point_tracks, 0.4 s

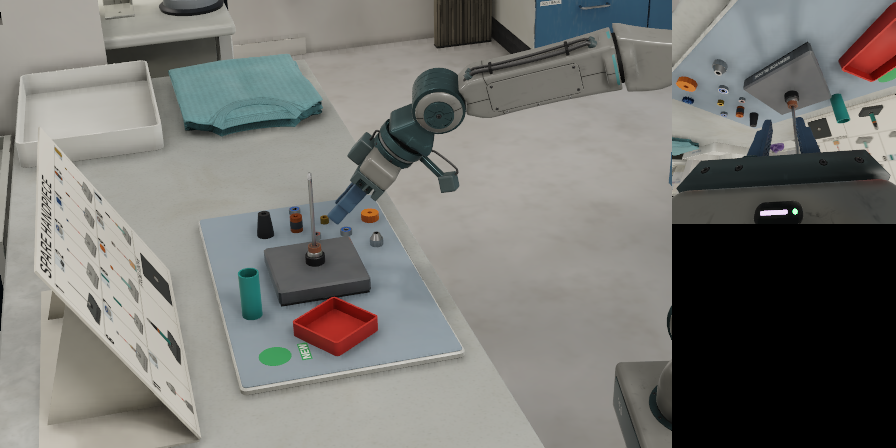R 8 -24 1612, -58 63 52, -26 46 -85, 33. Base. Camera 852, -5 -88 -47
0: (391.0, 151.0, 1.550)
1: (345.3, 198.3, 1.634)
2: (335.8, 214.7, 1.589)
base: (0.000, 0.000, 0.000)

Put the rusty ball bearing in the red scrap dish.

0: (364.3, 152.5, 1.543)
1: (319.8, 200.1, 1.627)
2: (309.6, 216.6, 1.582)
